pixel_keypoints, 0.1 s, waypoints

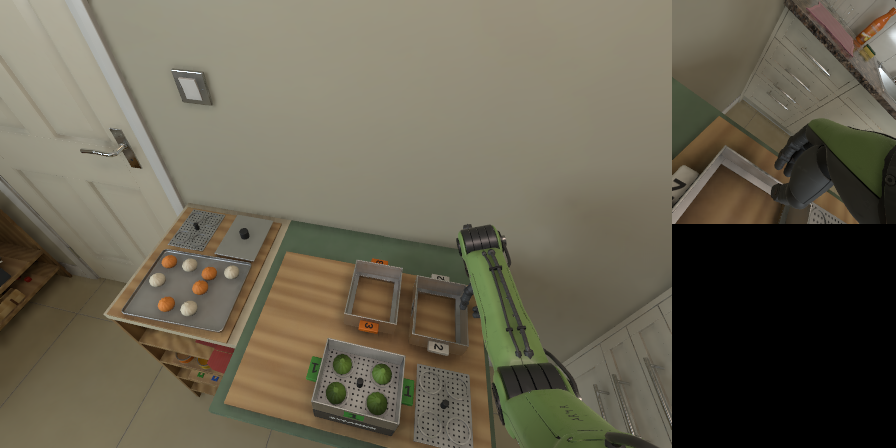R 326 203 787, -29 68 67, 92 39 0, 18, tips 15 30 125, 24 64 126, 7 63 126, -10 40 66. Base. Camera 822, 0 -67 -74

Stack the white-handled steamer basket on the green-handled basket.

R658596543620630539636640539t500500500i500500500m500500500r500500500 B500500500
